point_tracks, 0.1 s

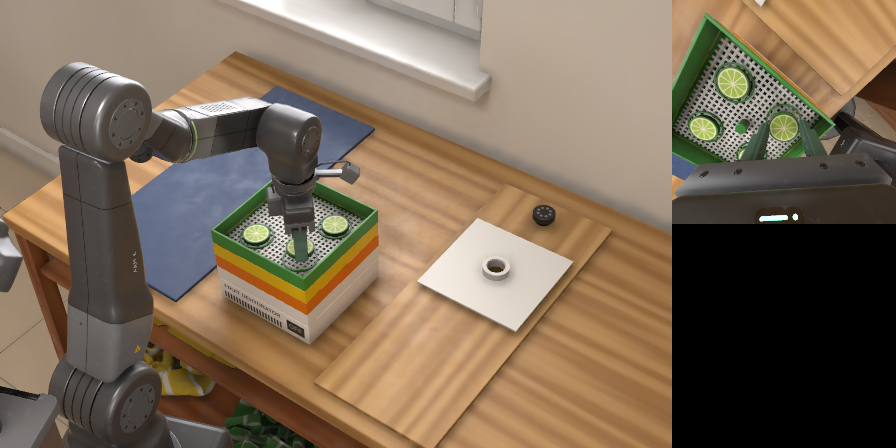R -59 31 1703, 3 73 68, 13 67 -73, 44. Base. Camera 1352, -4 -73 -68
0: (294.3, 186.1, 1.621)
1: (296.7, 228.5, 1.726)
2: (300.7, 255.5, 1.680)
base: (0.000, 0.000, 0.000)

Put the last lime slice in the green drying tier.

0: (294.7, 195.0, 1.634)
1: (297.5, 237.1, 1.739)
2: (301.3, 263.1, 1.694)
